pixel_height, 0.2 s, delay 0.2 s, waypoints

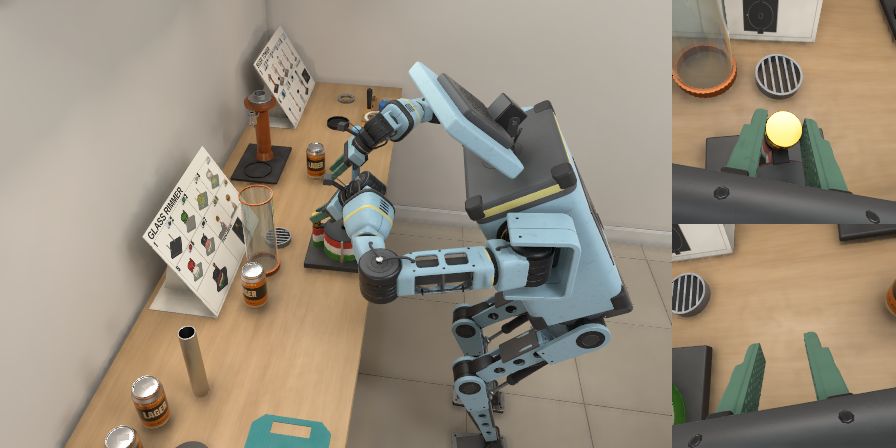R -5 1009 1502, -66 76 0, 1 1 100, 36. L -51 1008 1279, -67 68 31, 42 -1 91, 30. Base. Camera 1146, 0 63 78, 100 0 0

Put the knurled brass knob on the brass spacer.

R333171137501499501500 L317214138500500500512 B500500500
